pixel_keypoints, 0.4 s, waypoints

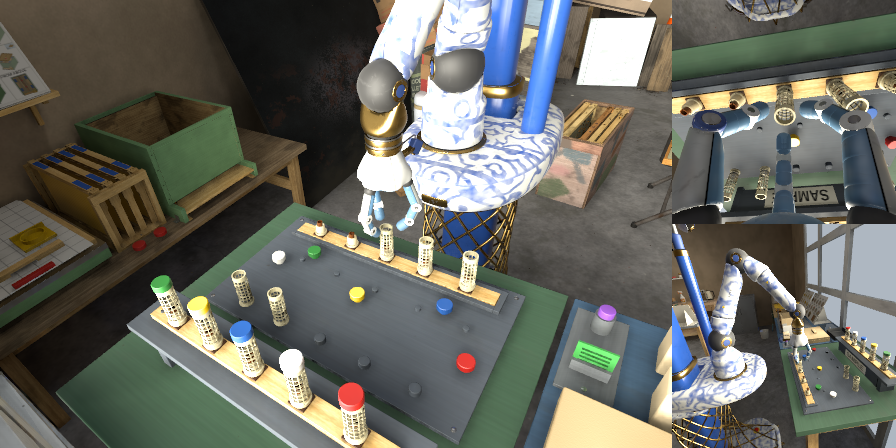R 90 -3 771, 9 79 61, 29 56 -77, 38, tips 0 -27 146, 24 14 146, -24 13 146. Base. Camera 566, -9 -79 -60

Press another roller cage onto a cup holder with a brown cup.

R525409458522484466535514458t500499500i500501500m498501500 B500500500
